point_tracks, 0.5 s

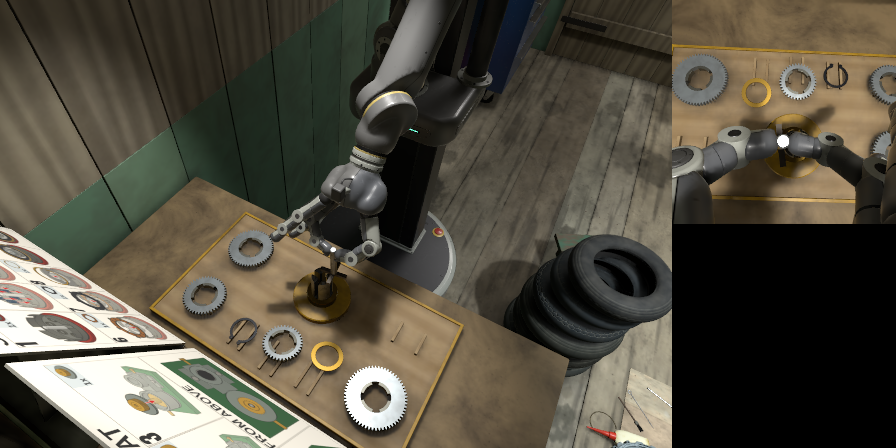R -8 59 821, -33 90 29, -85 -42 33, 7, tips 0 -17 157, 30 105 172, 0 13 159, -30 103 174. Camera 861, 2 -63 -77
0: (352.9, 195.3, 0.786)
1: (336.8, 258.2, 0.817)
2: (324.5, 251.7, 0.825)
3: (0.000, -0.017, 0.157)
4: (0.030, 0.105, 0.172)
5: (0.000, 0.013, 0.159)
6: (-0.030, 0.103, 0.174)

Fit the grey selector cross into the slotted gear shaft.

0: (345.8, 195.4, 0.794)
1: (322.8, 254.4, 0.828)
2: (314.9, 248.6, 0.836)
3: (0.000, -0.013, 0.155)
5: (0.000, 0.005, 0.155)
6: (-0.030, 0.109, 0.169)
